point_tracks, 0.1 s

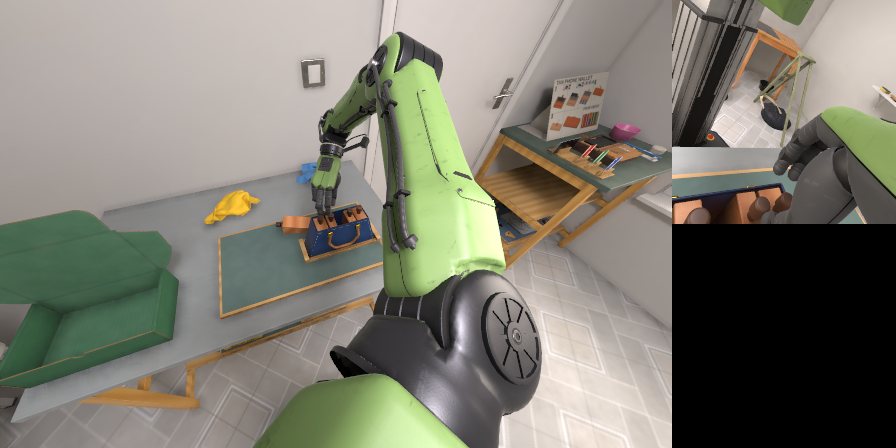R -19 -50 644, 0 78 63, -34 59 -74, 37, tips 15 22 124, 24 72 125, 6 76 125, -10 41 65. Base. Head -49 49. Camera 644, 0 -66 -75
0: (327.8, 166.4, 0.569)
1: (331.9, 200.4, 0.666)
2: (324.8, 211.0, 0.623)
3: (0.015, 0.022, 0.124)
4: (0.024, 0.072, 0.125)
5: (0.006, 0.076, 0.125)
6: (-0.010, 0.041, 0.065)
base: (0.000, 0.000, 0.000)
head: (-0.850, 0.850)

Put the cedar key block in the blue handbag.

0: (327.7, 164.6, 0.567)
1: (331.7, 199.3, 0.662)
2: (324.6, 209.6, 0.620)
3: (0.016, 0.021, 0.124)
4: (0.024, 0.073, 0.125)
5: (0.006, 0.073, 0.125)
6: (-0.010, 0.040, 0.066)
